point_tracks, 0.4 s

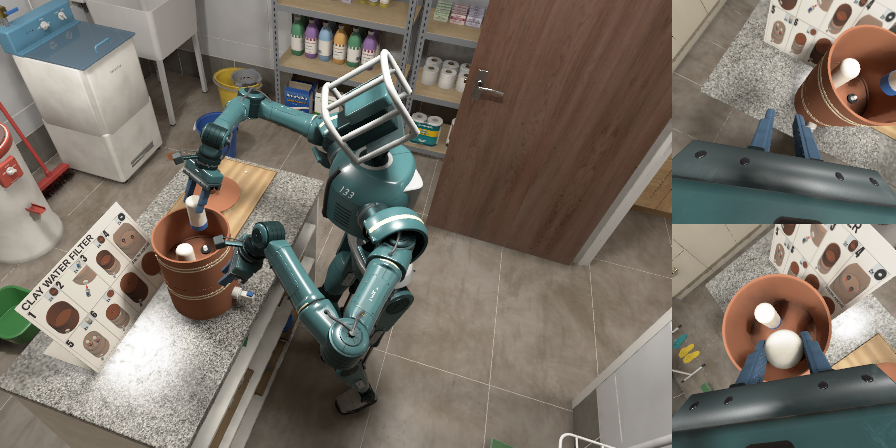R -403 -57 1307, -39 85 37, -73 -52 44, 46. L -282 132 1176, -62 52 59, 5 -73 68, 26. Base. Camera 2116, 5 -68 -73
0: (204.7, 165.0, 1.263)
1: (199.8, 208.7, 1.293)
2: (185.9, 197.0, 1.322)
10: (248.2, 252.3, 1.105)
11: (226.4, 267.7, 1.192)
12: (222.6, 282.3, 1.160)
base: (0.000, 0.000, 0.000)

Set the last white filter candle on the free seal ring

0: (207.4, 179.5, 1.303)
1: (201.5, 220.8, 1.334)
2: (189.9, 211.0, 1.358)
10: (248.3, 252.2, 1.105)
11: (226.5, 267.6, 1.192)
12: (222.7, 282.2, 1.160)
